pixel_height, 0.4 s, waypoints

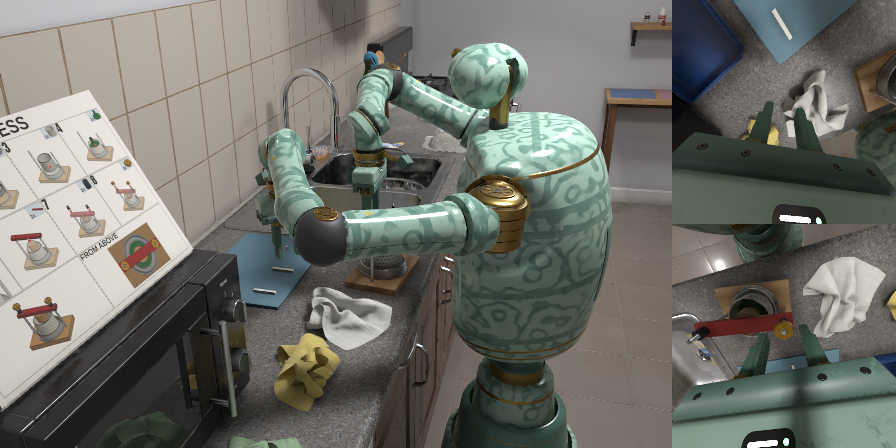R 57 542 1314, 1 100 0, -31 0 -95, 42. L -119 566 1206, -1 100 0, 93 1 38, 30. Base. Camera 726, -1 39 92, 100 4 0

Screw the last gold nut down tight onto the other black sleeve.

R360207197500528501500 L287249160 B500500500
